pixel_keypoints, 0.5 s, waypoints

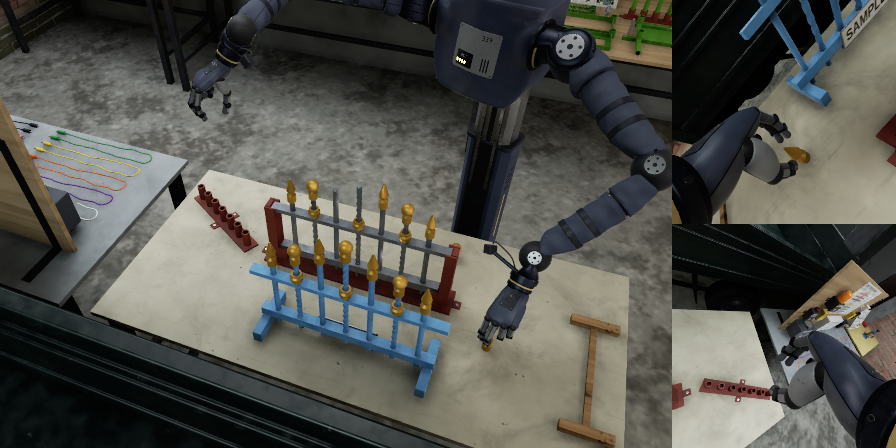R -313 -288 1454, 1 70 71, -93 28 -26, 40, tips 15 19 124, 24 74 125, 6 74 125, -10 41 66, -22 40 59. L 381 266 1391, -2 73 68, 63 -52 58, 36, tips 15 -21 124, 24 -72 126, 7 -72 125, -10 -40 66, -21 -39 59. Base. Camera 1252, -1 -70 -71

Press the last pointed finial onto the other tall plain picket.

R370270500388329499368336501t500500500i500500500m500500500r500500500l500500500 L660627521656660521643683519t500500500i500499499m500500499r500500500l500500499 B500500500
